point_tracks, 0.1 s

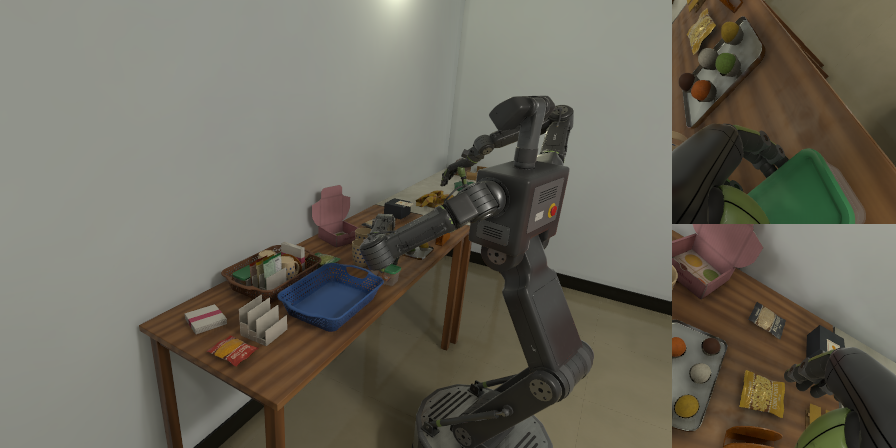R 512 -162 1880, -2 93 36, -66 -28 70, 96, tips 15 -12 123, 21 106 124, 4 106 125, -13 107 122, -28 104 102. L 204 168 1703, -21 93 29, -52 15 -84, 72, tips 15 -1 124, 23 -88 125, 6 -89 126, -10 -42 60, -22 -41 54. Base. Camera 830, 2 -93 -36
0: (456.5, 158.2, 1.837)
1: (464.8, 188.6, 1.840)
2: (442.1, 182.7, 1.921)
3: (0.015, -0.012, 0.123)
4: (0.021, 0.106, 0.124)
5: (0.004, 0.106, 0.125)
6: (-0.013, 0.107, 0.122)
7: (-0.028, 0.104, 0.102)
10: (394.5, 237.6, 1.668)
11: (381.9, 268.6, 1.665)
12: (391.8, 263.2, 1.742)
13: (0.015, -0.001, 0.124)
14: (0.023, -0.088, 0.125)
15: (0.006, -0.089, 0.126)
16: (-0.010, -0.042, 0.060)
17: (-0.022, -0.041, 0.054)
base: (0.000, 0.000, 0.000)

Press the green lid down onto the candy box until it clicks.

0: (456.5, 158.2, 1.838)
1: (464.8, 188.6, 1.840)
2: (442.1, 182.7, 1.921)
10: (393.0, 237.6, 1.667)
11: (381.5, 268.3, 1.670)
12: (389.9, 263.6, 1.734)
13: (0.015, -0.009, 0.125)
14: (0.023, -0.084, 0.125)
15: (0.006, -0.087, 0.125)
17: (-0.021, -0.041, 0.054)
